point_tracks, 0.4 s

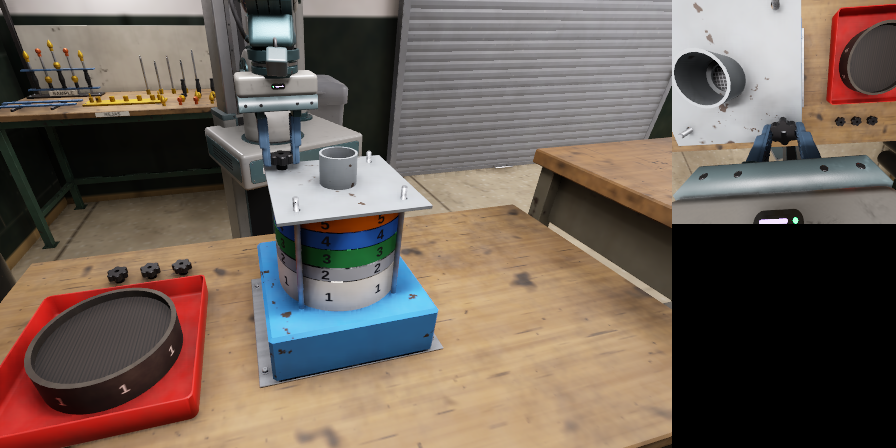R -86 -106 562, -1 87 50, -96 13 -24, 33. Base. Camera 461, 1 -87 -50
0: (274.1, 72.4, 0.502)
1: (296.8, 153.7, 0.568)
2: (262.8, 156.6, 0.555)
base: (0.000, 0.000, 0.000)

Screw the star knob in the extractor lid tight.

0: (273.5, 72.7, 0.499)
1: (284.0, 157.4, 0.553)
2: (274.9, 154.6, 0.564)
